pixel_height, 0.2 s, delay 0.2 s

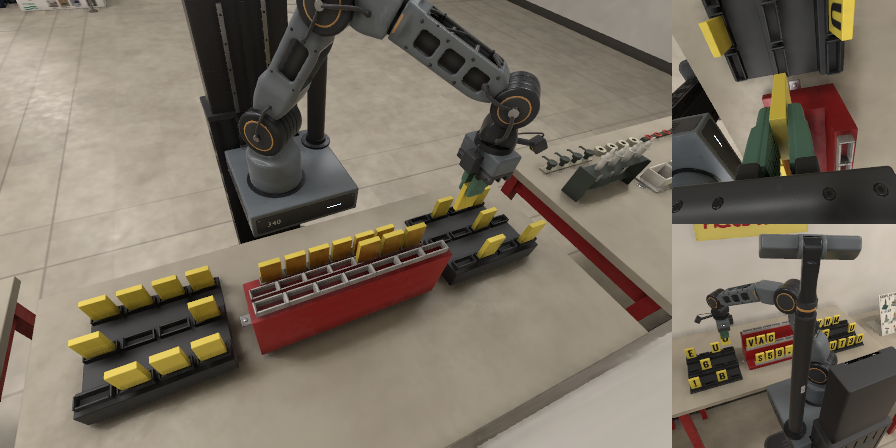R 309 439 495, 1 100 0, 39 -1 -92, 11. Base. Camera 658, 5 76 65, 100 -6 0

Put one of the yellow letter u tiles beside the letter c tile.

R434193233500500501489 B500500500
